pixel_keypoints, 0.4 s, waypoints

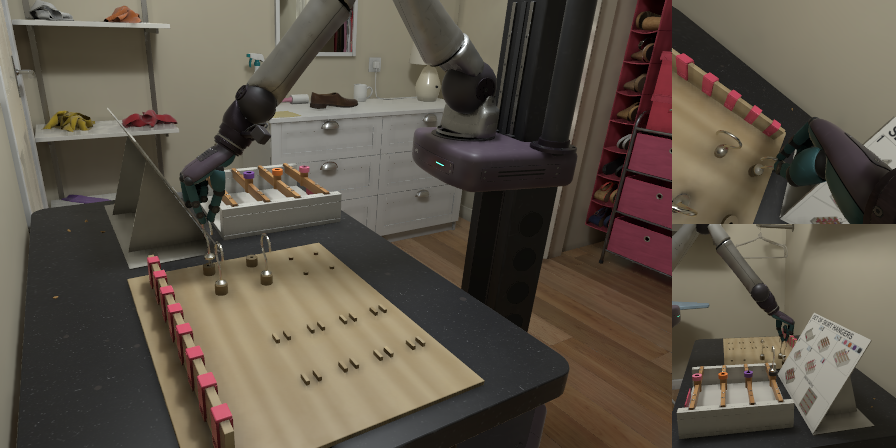R -251 -15 954, -3 93 38, -88 15 -45, 0, tips 15 39 125, 17 54 126, 6 44 67, -10 39 60, -21 40 54. Base. Camera 1223, 3 -93 -37

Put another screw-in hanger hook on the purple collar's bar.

R369359519380448520368451516t501505499i501495499m500500500r500500500l500500500 B500500500
